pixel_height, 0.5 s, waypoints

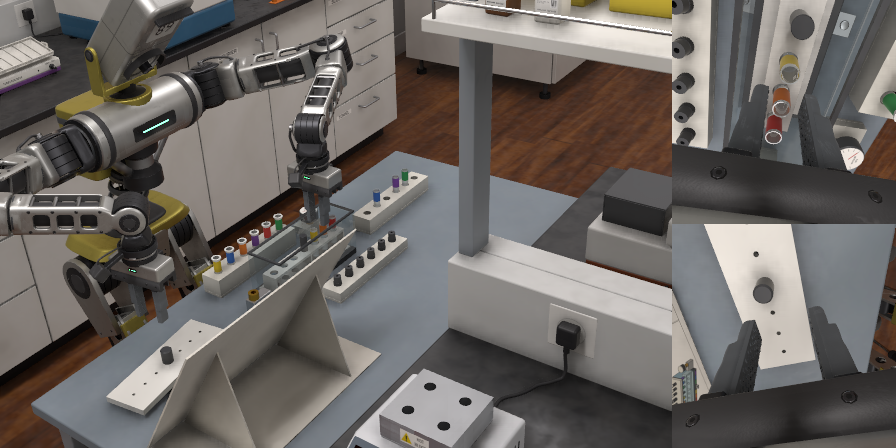R -403 945 1320, 0 100 0, -88 0 48, 40. L -103 956 1649, 0 100 0, -80 0 61, 26. Base. Camera 1071, -3 51 86, 100 7 0

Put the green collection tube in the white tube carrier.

L341185150500500500500 B500500500
